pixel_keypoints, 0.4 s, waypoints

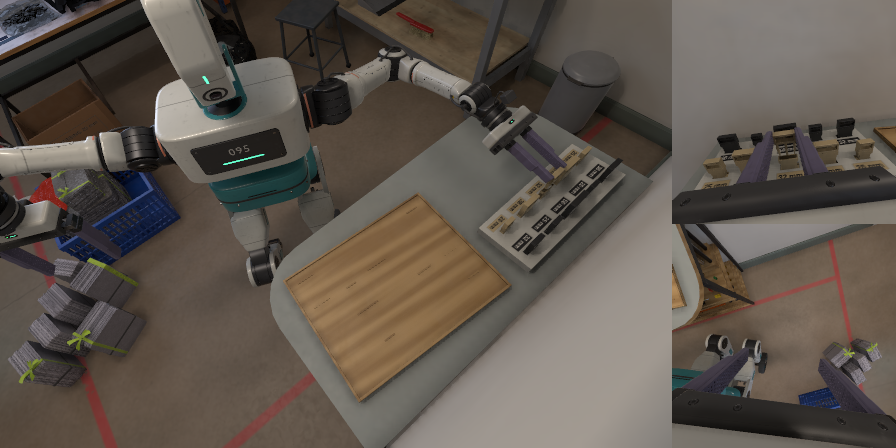R -520 74 718, 11 49 87, -97 25 -2, 128. L 520 -127 843, 65 74 -18, -76 61 -24, 39. Base. Camera 833, -11 -49 -87

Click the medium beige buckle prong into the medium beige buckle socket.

R196512500 L676371507711426514716419503 B500500500
